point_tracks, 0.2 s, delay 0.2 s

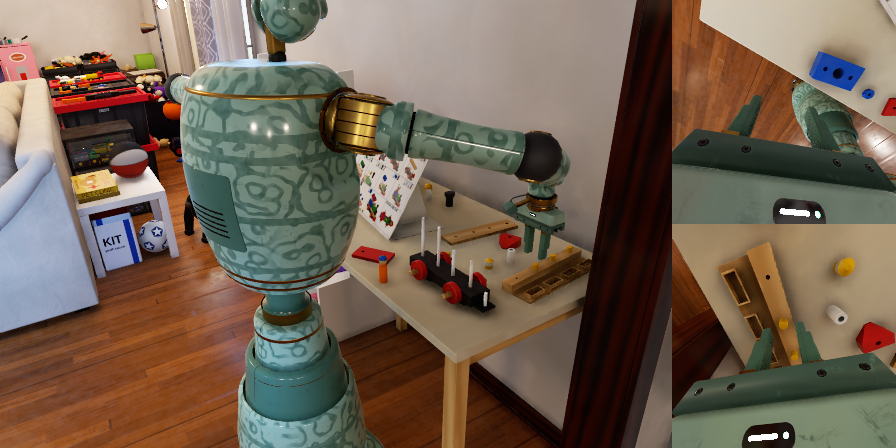R 498 68 1270, 6 90 42, -48 -34 81, 32. L -162 -171 1631, 6 90 42, 70 27 -67, 62. Base. Camera 711, -6 -90 -43
0: (539.6, 205.9, 1.219)
1: (542.9, 254.2, 1.248)
2: (526.2, 246.1, 1.291)
10: (280.5, 133.2, 1.580)
11: (292.6, 172.3, 1.604)
12: (276.5, 167.3, 1.658)
base: (0.000, 0.000, 0.000)

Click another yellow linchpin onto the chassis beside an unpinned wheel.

0: (539.0, 216.2, 1.229)
1: (542.3, 263.8, 1.258)
2: (525.7, 255.5, 1.300)
